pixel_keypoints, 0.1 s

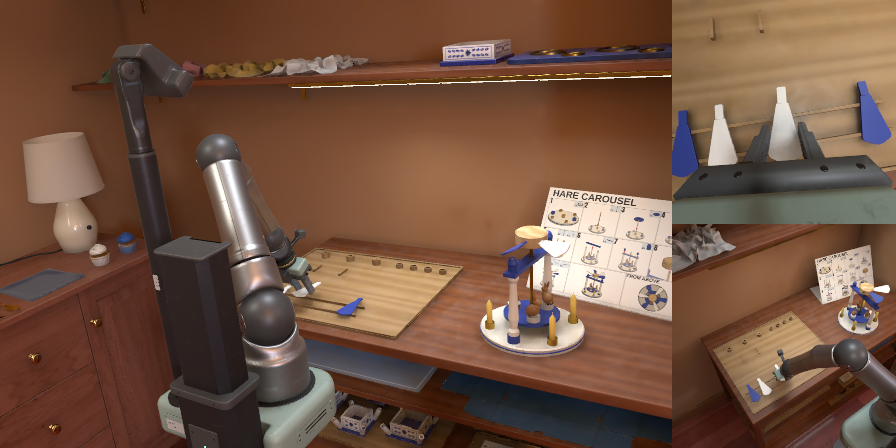R -92 188 1858, 38 69 62, 80 9 -60, 39. Camera 1594, -10 -94 -32

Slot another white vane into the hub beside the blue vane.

R463545488475586484487589485
